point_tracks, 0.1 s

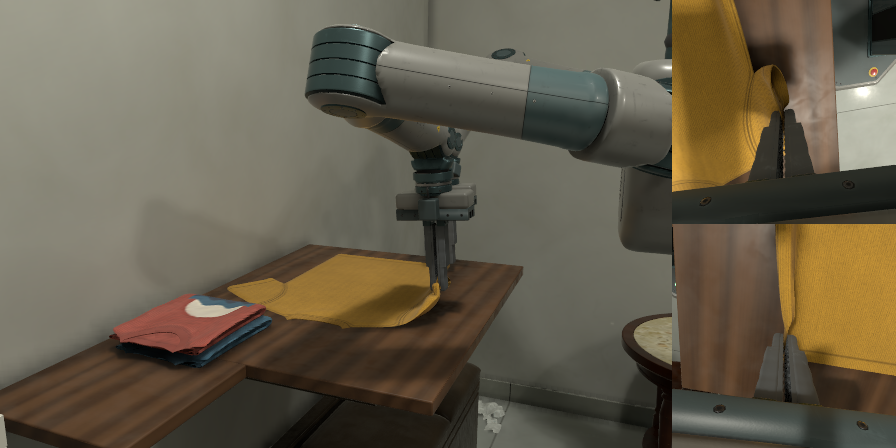R 253 76 1433, 8 98 17, -90 0 44, 4. L 185 106 1141, 8 98 18, 90 0 -44, 4. Base. Camera 403, -1 -98 -21
0: (444.8, 204.1, 1.412)
1: (452.6, 256.9, 1.427)
2: (442.3, 256.6, 1.438)
10: (434.3, 216.3, 1.120)
11: (444.5, 282.3, 1.136)
12: (431.7, 281.8, 1.146)
base: (0.000, 0.000, 0.000)

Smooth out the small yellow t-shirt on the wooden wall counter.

0: (439.1, 200.2, 1.416)
1: (449.2, 252.6, 1.429)
2: (439.7, 252.8, 1.439)
10: (421.0, 202.2, 1.125)
11: (433.9, 267.9, 1.139)
12: (421.7, 268.0, 1.149)
